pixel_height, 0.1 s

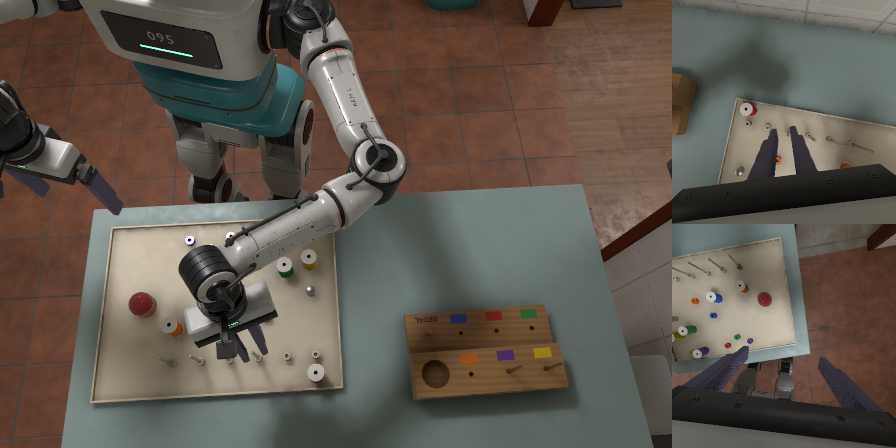R -444 788 378, 0 100 0, -97 0 25, 128. L -147 905 139, 10 96 -24, -93 1 -38, 22. Base. Camera 1030, 0 92 38, 100 0 0

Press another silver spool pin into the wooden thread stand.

R078196243 L249350118500500501500 B500500500
